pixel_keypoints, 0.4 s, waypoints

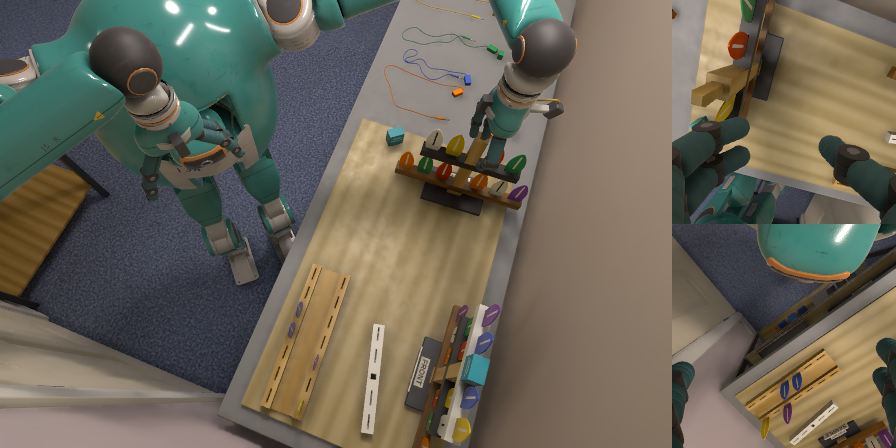R -224 -87 688, 1 37 93, 82 -53 21, 126, tips 0 -75 146, 12 74 147, -12 74 147. L 258 -135 771, -3 37 93, -10 92 -37, 49, tips 0 34 145, 12 -33 147, -12 -32 146. Base. Camera 985, -1 -37 -93

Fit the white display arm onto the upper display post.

R330351500317452500398382500 L632449519619522515599469515t500500500i500500500m500500500 B500500500
